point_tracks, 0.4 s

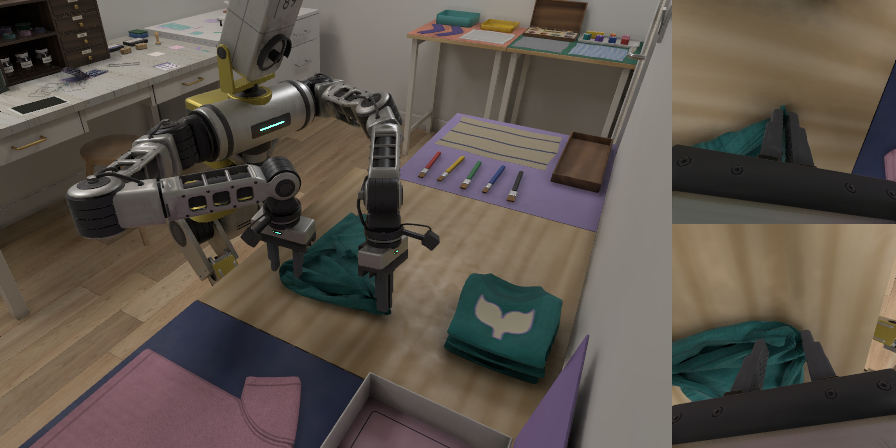R -98 86 970, -1 79 61, -92 -24 30, 39. L 90 147 911, 4 95 32, -53 29 -80, 5. Base. Camera 660, 1 -83 -56
0: (282.0, 218.2, 0.897)
1: (299.1, 270.2, 0.962)
2: (272.4, 262.3, 0.979)
10: (382.8, 241.9, 0.873)
11: (380.4, 304.9, 0.901)
12: (386.5, 299.2, 0.921)
base: (0.000, 0.000, 0.000)

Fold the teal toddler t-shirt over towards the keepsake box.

0: (283.7, 229.1, 0.909)
1: (300.0, 280.3, 0.972)
2: (274.0, 271.7, 0.991)
10: (381.5, 240.9, 0.876)
11: (377.0, 304.1, 0.901)
12: (383.0, 298.7, 0.922)
base: (0.000, 0.000, -0.001)
